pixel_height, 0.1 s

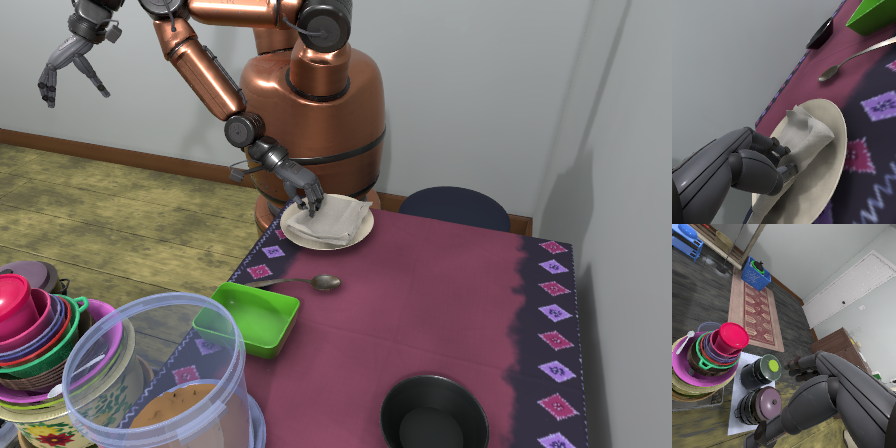R -512 345 889, 0 100 0, -90 0 -44, 81, tips 13 -10 103, 18 89 104, 3 90 105, -11 90 102. L -73 589 839, 22 97 -10, -86 24 44, 0, tips 16 -39 101, 20 -51 106, 3 -47 104, -11 -43 102. Camera 617, -1 60 80, 100 2 0

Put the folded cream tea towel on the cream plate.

R077096272 L307209028t500478487i497521491m501507496r500500500
